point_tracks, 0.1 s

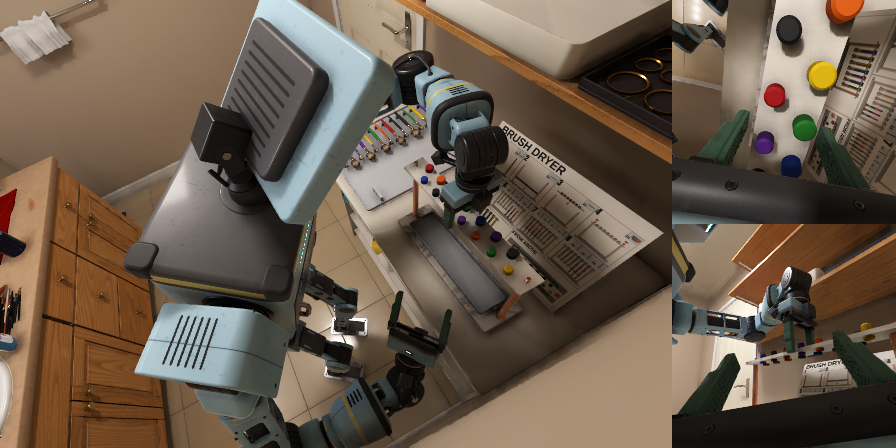R 191 181 700, 14 -96 -24, 82 25 -51, 99. L 295 -22 732, 20 52 83, 88 -47 8, 72. Base. Camera 906, -20 -53 -82
0: (411.0, 351.9, 0.729)
1: (396.6, 295.2, 0.730)
2: (449.0, 315.7, 0.669)
10: (471.1, 180.4, 0.633)
11: (479.7, 204.2, 0.736)
12: (445.9, 222.7, 0.728)
base: (0.000, 0.000, 0.000)

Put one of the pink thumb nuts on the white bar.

0: (411.1, 351.9, 0.729)
1: (396.7, 295.2, 0.730)
2: (449.0, 315.7, 0.669)
10: (472.4, 168.9, 0.609)
11: (475.3, 198.7, 0.710)
12: (452.6, 211.1, 0.705)
